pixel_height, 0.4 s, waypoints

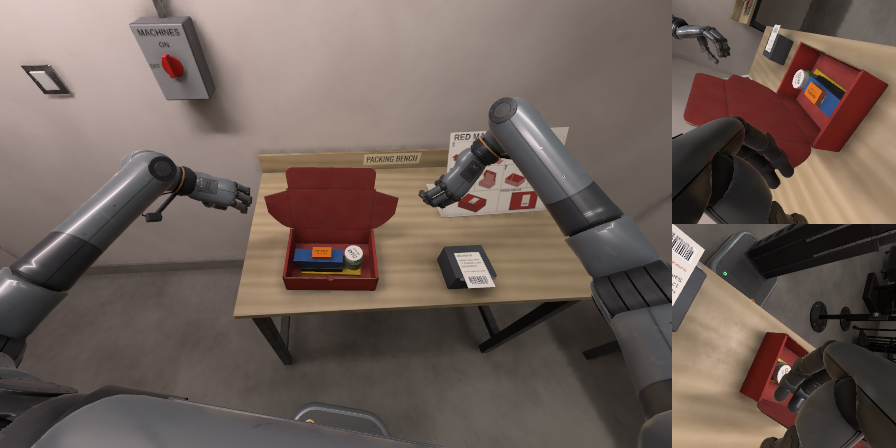R 262 458 499, -33 76 56, -48 37 -79, 36, tips 17 21 124, 26 73 124, 6 73 125, -15 73 121. L -281 501 482, -2 89 46, -100 -3 1, 36, tips 17 -20 124, 26 -73 124, 6 -73 124, -15 -73 121. Base. Head 8 50. Camera 722, 0 77 64, 100 0 0

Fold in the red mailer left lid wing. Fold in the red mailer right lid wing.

R428184266507471492501t500499500i500500500m500500500r500500500 L231200232509533509499t500500499i500500500m500500500r500500500 B500500500
